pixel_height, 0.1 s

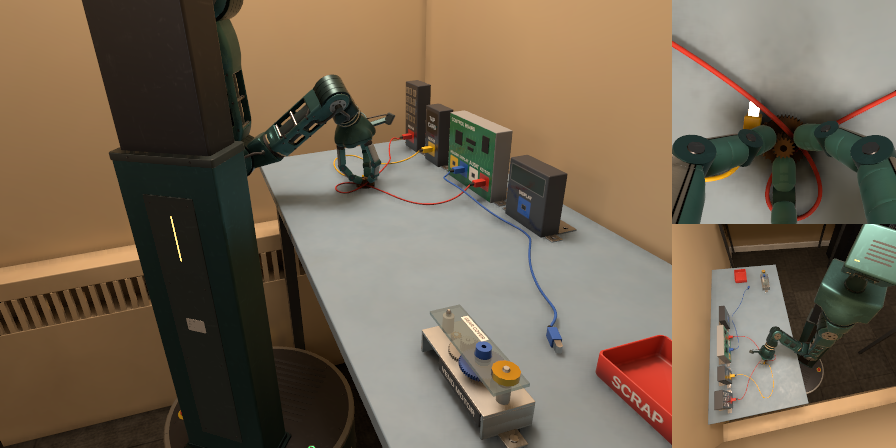R 46 434 1138, 20 98 6, -30 12 -94, 18, tips 0 -16 152, 15 9 152, -15 9 152. Base. Camera 461, -3 44 90, 100 6 0

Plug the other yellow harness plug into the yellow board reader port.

R364175026500500500493t500503500i496498500m504498500 B500500500
